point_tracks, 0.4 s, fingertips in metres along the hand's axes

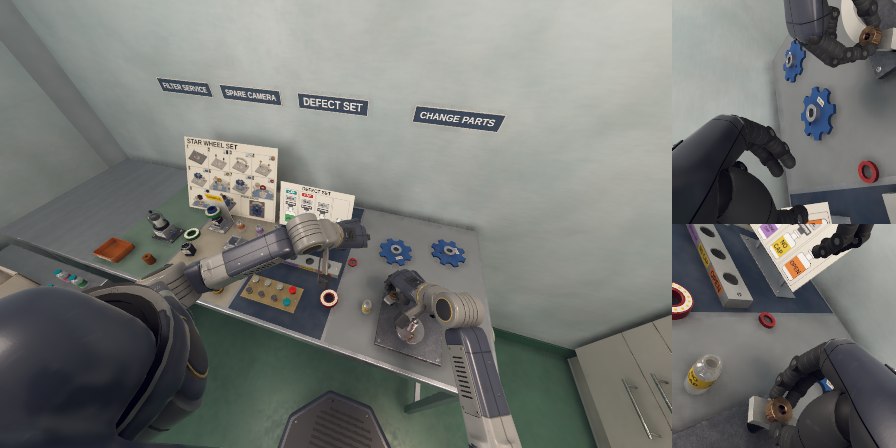R 172 211 662, -5 60 80, -37 -75 55, 15, tips 10 32 123, 24 62 125, 5 63 125, -10 42 56, -22 42 51. L 38 56 662, -8 16 98, -99 10 -9, 35, tips 15 -22 125, 24 -72 125, 7 -72 125, -10 -40 66, -21 -39 60. Base. Camera 1575, 0 -68 -73
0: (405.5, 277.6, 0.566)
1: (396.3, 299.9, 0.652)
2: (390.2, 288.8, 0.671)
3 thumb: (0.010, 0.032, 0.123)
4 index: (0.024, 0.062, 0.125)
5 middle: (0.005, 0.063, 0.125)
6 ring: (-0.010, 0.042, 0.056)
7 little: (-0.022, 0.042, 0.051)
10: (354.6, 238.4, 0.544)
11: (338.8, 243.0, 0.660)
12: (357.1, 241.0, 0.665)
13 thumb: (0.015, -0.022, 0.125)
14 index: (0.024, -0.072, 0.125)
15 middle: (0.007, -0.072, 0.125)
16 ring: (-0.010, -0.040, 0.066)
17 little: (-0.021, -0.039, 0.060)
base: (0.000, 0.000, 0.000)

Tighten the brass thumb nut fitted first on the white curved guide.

0: (404.2, 277.4, 0.566)
1: (394.4, 297.1, 0.657)
2: (392.4, 290.4, 0.668)
3 thumb: (0.021, 0.058, 0.113)
4 index: (0.022, 0.049, 0.120)
5 middle: (0.005, 0.050, 0.119)
6 ring: (-0.010, 0.043, 0.056)
7 little: (-0.021, 0.042, 0.051)
10: (354.7, 238.3, 0.545)
11: (338.9, 242.9, 0.660)
12: (357.2, 240.9, 0.665)
16 ring: (-0.010, -0.039, 0.065)
